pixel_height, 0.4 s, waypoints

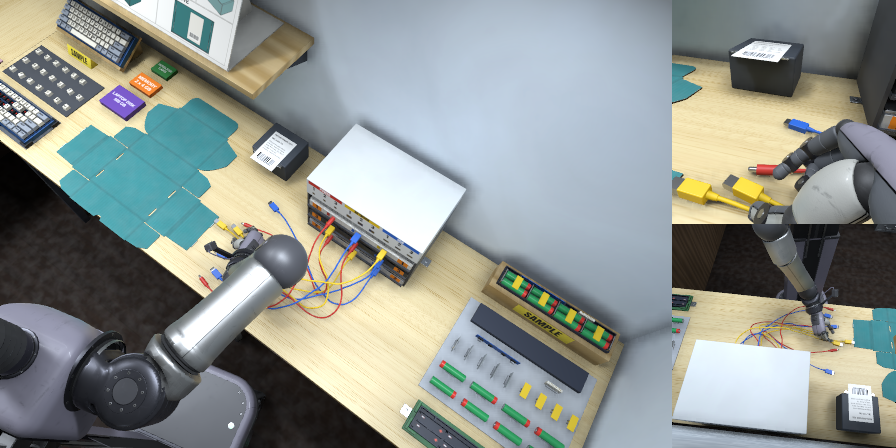R -193 1089 511, -50 71 49, 70 0 71, 13, tips 13 21 104, 12 58 105, 5 36 62, -8 34 55. Base. Camera 1130, 5 89 45, 100 -5 0

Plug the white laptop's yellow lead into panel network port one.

R239232032500503500495t500508498i501492499m500500500r500500500 B500500500
